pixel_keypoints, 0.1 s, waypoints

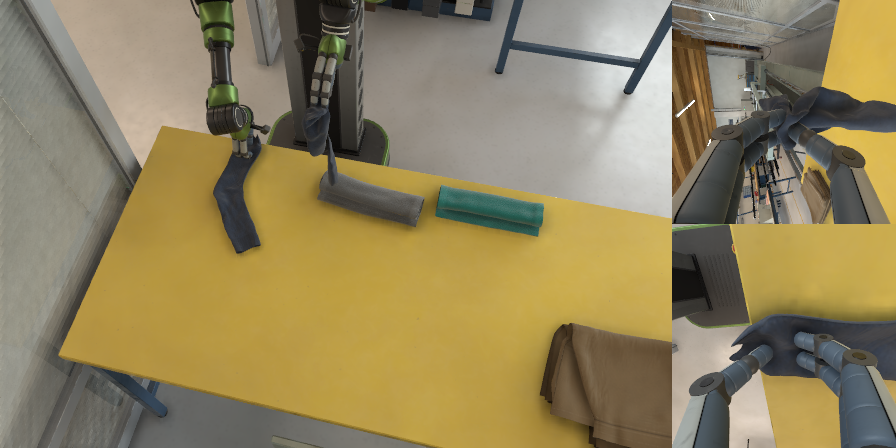R -253 -221 1840, 4 46 89, -23 87 -44, 23, tips 0 -20 145, 12 19 146, -12 20 146. L -33 -264 1376, -21 96 -16, 10 18 98, 0, tips 0 10 145, 12 -5 147, -12 -5 147. Base. Camera 2328, -3 -47 -88

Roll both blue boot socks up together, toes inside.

R404342496413369497408392494t500495500i500506500m500505500 L489242498477322498476317498t500483492i500513493m500514494 B500500500
